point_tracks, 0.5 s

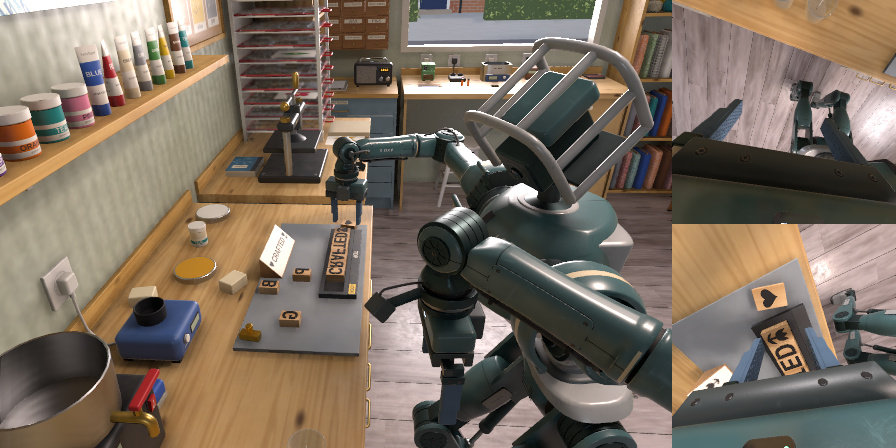R 31 -15 1384, 2 88 47, 96 11 -26, 58. L 134 201 627, 2 88 48, 0 -48 88, 110. Base. Camera 721, -2 -88 -48
0: (345.4, 179.4, 1.328)
1: (333.0, 216.2, 1.394)
2: (358.9, 219.2, 1.374)
10: (444.9, 303.1, 0.570)
11: (428.5, 341.6, 0.684)
12: (447.3, 417.2, 0.570)
base: (0.000, 0.000, 0.000)

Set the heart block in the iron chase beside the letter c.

0: (347.5, 174.4, 1.375)
1: (335.9, 209.9, 1.444)
2: (360.6, 213.1, 1.421)
10: (444.9, 303.1, 0.570)
11: (428.5, 341.8, 0.684)
12: (447.3, 417.3, 0.570)
